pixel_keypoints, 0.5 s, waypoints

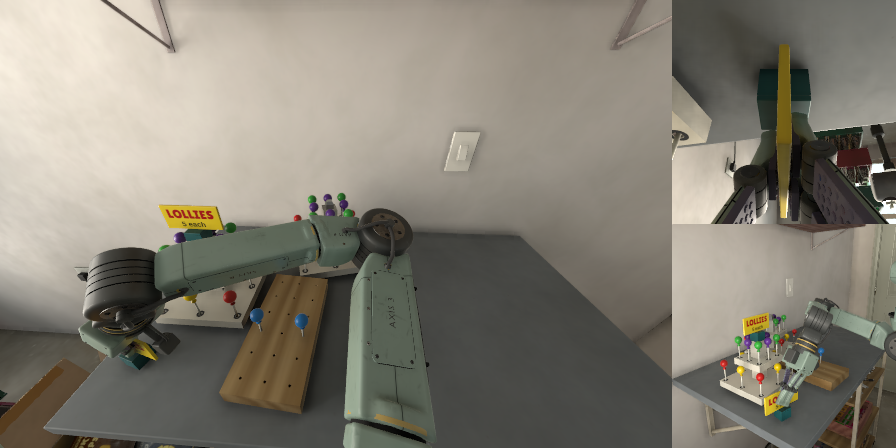R -391 221 419, -55 60 58, -29 52 -80, 4. Base. Camera 472, 0 -84 -54

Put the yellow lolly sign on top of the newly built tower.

R267555303279607334264617338 B500500500
